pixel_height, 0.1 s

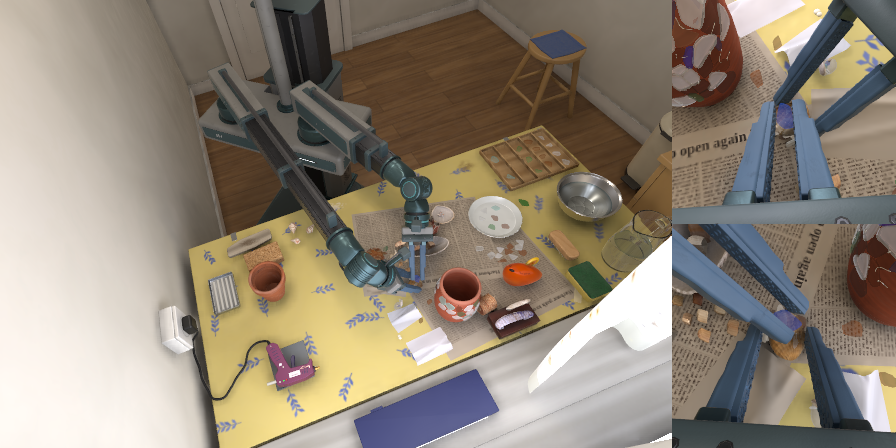R 108 1011 489, 56 80 22, 36 0 -93, 38. L 120 986 497, -3 69 -72, -100 1 5, 14. Camera 1031, -9 82 57, 99 11 0

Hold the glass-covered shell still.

R412281020500500500498 L416276039504500500498
